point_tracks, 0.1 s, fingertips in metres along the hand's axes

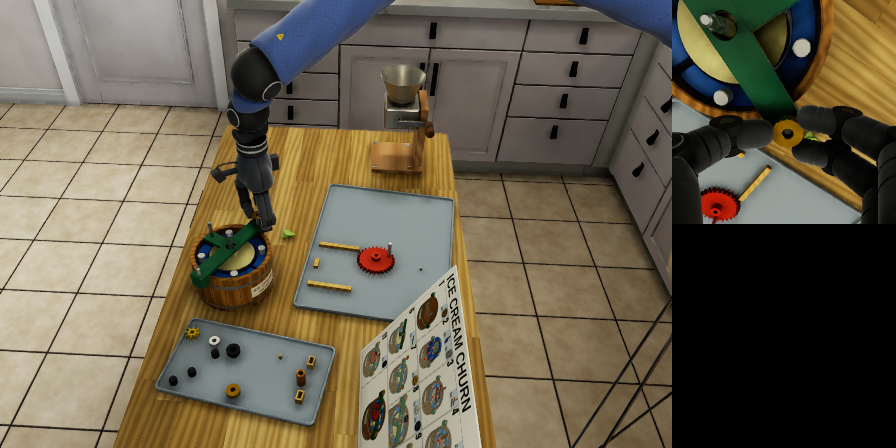R -164 -10 1245, -1 75 67, -40 -61 68, 16, tips 0 -20 159, 15 19 160, -15 18 161. Base. Camera 947, 1 -74 -67
0: (253.8, 172.9, 1.165)
1: (260.9, 223.3, 1.233)
2: (255.7, 213.0, 1.257)
3 thumb: (0.000, -0.020, 0.159)
4 index: (0.015, 0.019, 0.160)
5 middle: (-0.015, 0.018, 0.161)
base: (0.000, 0.000, 0.000)

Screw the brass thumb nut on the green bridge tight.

0: (253.3, 173.5, 1.165)
1: (258.1, 223.6, 1.233)
2: (258.2, 213.6, 1.257)
3 thumb: (0.000, -0.018, 0.156)
4 index: (0.015, 0.015, 0.158)
5 middle: (-0.015, 0.015, 0.159)
base: (0.000, 0.000, 0.001)
